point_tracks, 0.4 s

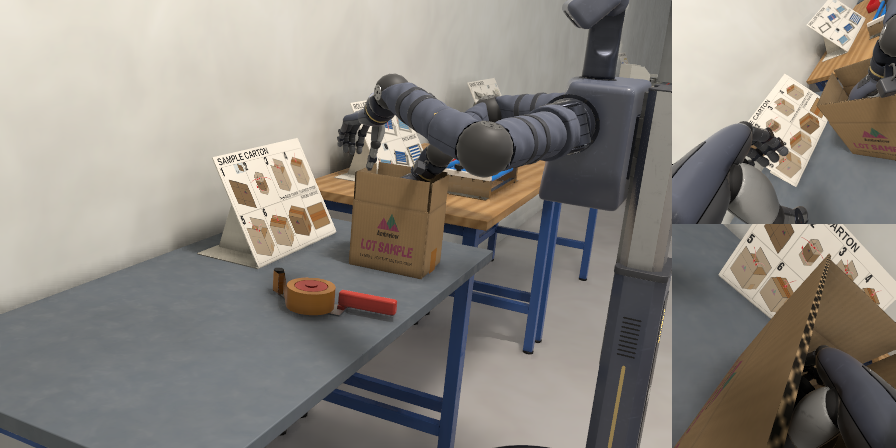R 151 -8 2097, -6 96 27, -90 -17 40, 93, tips 15 -7 124, 21 101 126, 4 101 125, -13 101 121, -28 100 105. L 61 -151 1789, -16 86 49, 34 51 -79, 63, tips 15 -8 124, 21 -86 125, 4 -86 125, -12 -87 122, -28 -88 109. Base. Camera 1446, 7 -96 -27
0: (396.7, 175.1, 2.065)
1: (413.1, 223.6, 2.074)
2: (373.0, 216.2, 2.120)
3: (0.015, -0.007, 0.124)
4: (0.021, 0.101, 0.126)
5: (0.004, 0.101, 0.125)
6: (-0.013, 0.101, 0.121)
7: (-0.028, 0.100, 0.105)
10: (372.1, 105.1, 1.731)
11: (369.3, 163.5, 1.756)
12: (355.7, 147.1, 1.822)
13: (0.015, -0.008, 0.124)
14: (0.021, -0.086, 0.125)
15: (0.004, -0.086, 0.125)
16: (-0.012, -0.087, 0.122)
17: (-0.028, -0.088, 0.109)
base: (0.000, 0.000, 0.000)

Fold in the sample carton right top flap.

0: (397.0, 170.6, 2.062)
1: (414.0, 219.3, 2.071)
2: (372.7, 211.8, 2.118)
3: (0.015, -0.012, 0.123)
4: (0.021, 0.106, 0.125)
5: (0.004, 0.107, 0.126)
6: (-0.013, 0.107, 0.121)
7: (-0.028, 0.105, 0.102)
10: (371.0, 105.0, 1.739)
11: (368.0, 163.1, 1.764)
12: (355.4, 147.1, 1.830)
